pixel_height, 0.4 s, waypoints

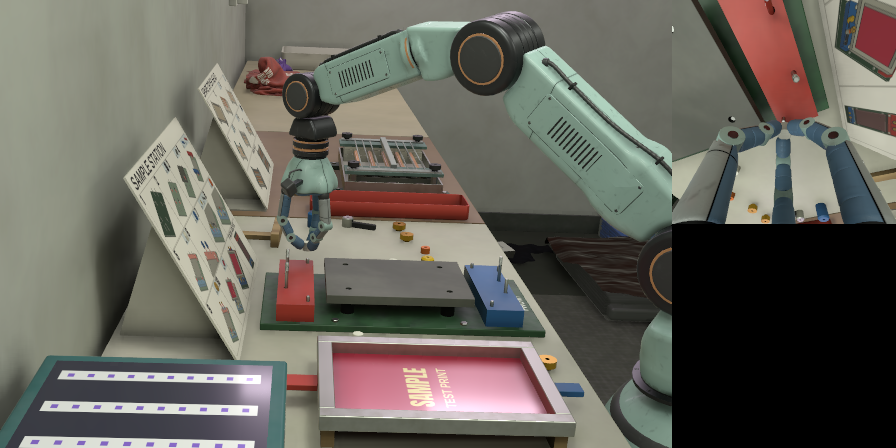R -27 480 1424, 1 100 -1, -64 1 77, 9, tips 0 -12 146, 11 6 146, -12 6 146. Base. Camera 561, 1 30 95, 100 -5 0

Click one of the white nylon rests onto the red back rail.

R306244073500500500491t500518489i478487484m523490484
